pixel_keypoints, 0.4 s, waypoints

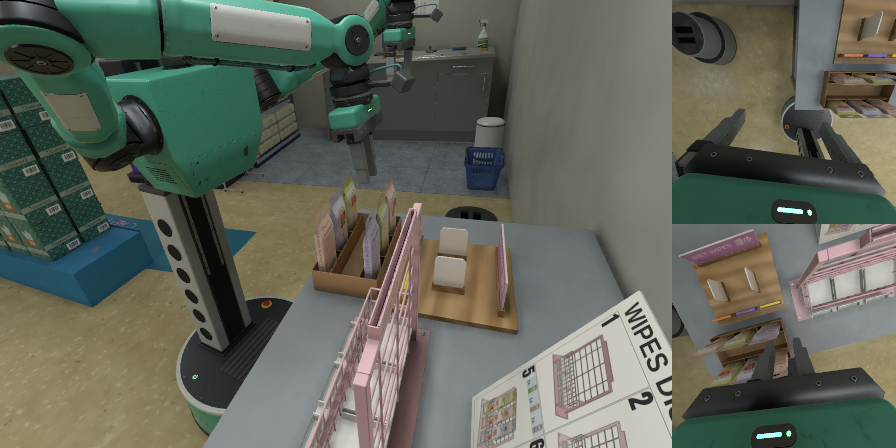R 55 -90 628, 21 87 44, -41 49 -77, 27. L 175 -400 978, 9 86 51, -49 48 -73, 110. Base. Camera 562, -9 -86 -51

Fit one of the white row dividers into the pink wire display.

R584388581599469566595486568 L563207499553288500570275500 B500500500
